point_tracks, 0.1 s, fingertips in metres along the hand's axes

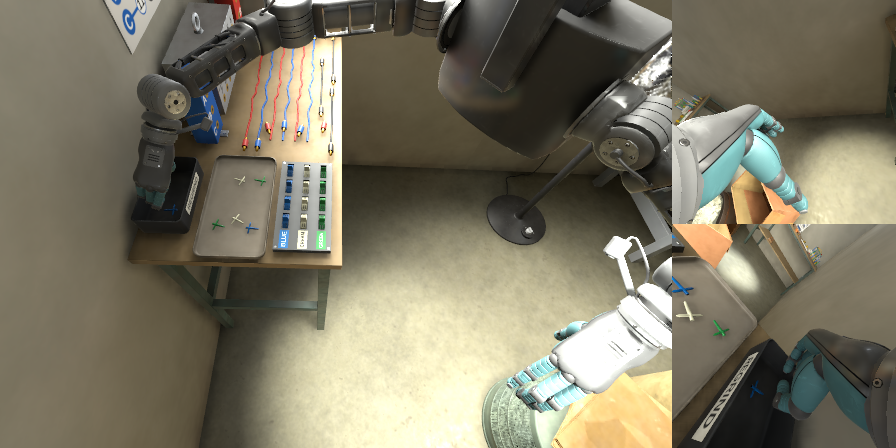R -396 -62 736, -39 47 79, -1 86 -51, 6, tips 18 32 106, 18 62 108, 6 44 74, -10 40 66. L 311 207 493, -6 50 87, 78 -52 35, 96, tips 15 12 123, 21 -106 124, 4 -106 125, -13 -107 122. Camera 700, 5 -50 -87
0: (158.4, 162.9, 0.641)
1: (162.4, 190.9, 0.743)
2: (159.2, 200.1, 0.730)
3 thumb: (0.018, 0.032, 0.106)
4 index: (0.018, 0.062, 0.108)
5 middle: (0.006, 0.044, 0.074)
6 ring: (-0.010, 0.040, 0.066)
10: (599.7, 345.7, 0.389)
11: (560.2, 334.7, 0.513)
12: (516.9, 385.2, 0.473)
13 thumb: (0.015, 0.012, 0.123)
14 index: (0.021, -0.106, 0.124)
15 middle: (0.004, -0.106, 0.125)
16 ring: (-0.013, -0.107, 0.122)

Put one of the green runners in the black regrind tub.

0: (167.8, 166.0, 0.628)
1: (179.3, 195.1, 0.735)
2: (175.5, 204.2, 0.722)
3 thumb: (0.018, 0.033, 0.107)
5 middle: (0.006, 0.044, 0.073)
10: (600.2, 345.7, 0.389)
11: (560.7, 334.8, 0.513)
12: (517.4, 385.2, 0.473)
